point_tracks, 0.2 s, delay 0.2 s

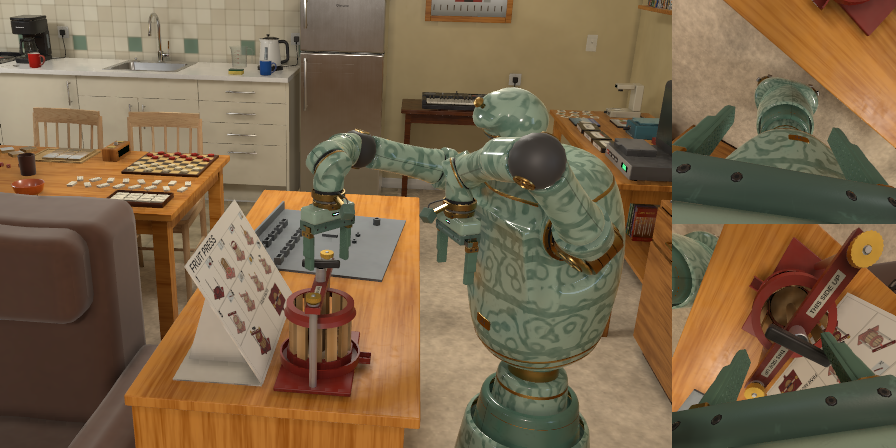R -19 73 1493, -2 94 34, -76 21 -62, 84. L 253 92 1506, -1 94 35, -32 -33 89, 110. Base. Camera 832, 2 -94 -35
0: (327.1, 203.8, 1.452)
1: (344.6, 251.9, 1.525)
2: (306.8, 263.7, 1.461)
10: (457.9, 213.1, 1.464)
11: (439.9, 254.8, 1.564)
12: (468.6, 278.5, 1.448)
base: (0.000, 0.000, 0.000)

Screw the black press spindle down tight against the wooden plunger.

0: (321.0, 201.4, 1.466)
1: (337.4, 248.8, 1.542)
2: (301.4, 261.0, 1.474)
10: (457.7, 213.0, 1.465)
11: (439.7, 254.7, 1.564)
12: (468.4, 278.3, 1.449)
base: (0.000, 0.000, -0.001)
